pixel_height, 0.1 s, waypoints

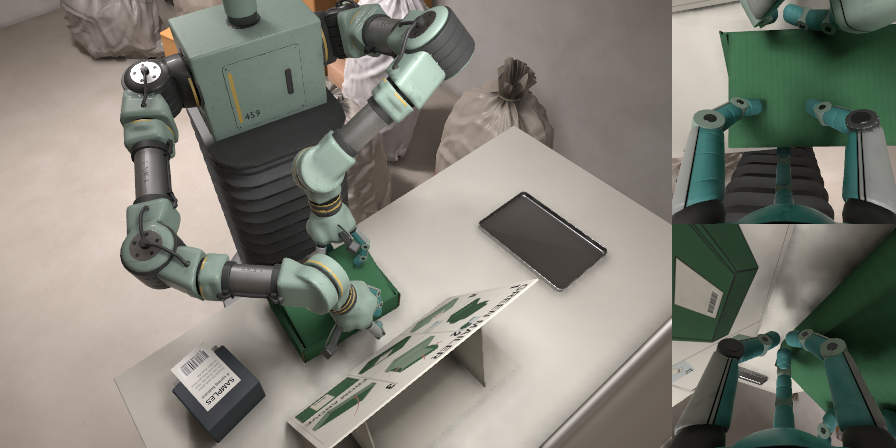R 28 875 459, 38 90 20, -51 2 86, 11, tips 0 -14 146, 12 4 146, -12 7 146. L -37 828 567, 11 98 -15, -51 -7 -86, 59, tips 0 36 147, 31 -18 146, -34 -20 147. Base. Camera 937, -4 78 63, 100 5 0

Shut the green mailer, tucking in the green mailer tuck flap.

R372317061500500500504t500500500i501511502m500500500 L339262108499500501486t500500500i500500500m510512498 B500500500
